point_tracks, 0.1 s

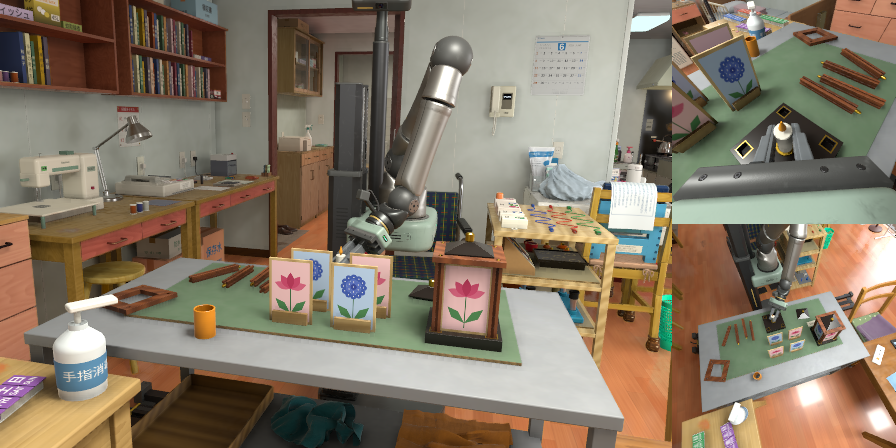R 7 91 1183, -70 65 -30, -52 -19 83, 21. Base. Camera 395, 2 -98 -20
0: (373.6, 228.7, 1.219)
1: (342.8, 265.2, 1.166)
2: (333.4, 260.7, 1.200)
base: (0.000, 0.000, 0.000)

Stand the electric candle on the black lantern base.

0: (373.6, 228.7, 1.219)
1: (345.1, 266.3, 1.158)
2: (331.3, 259.7, 1.208)
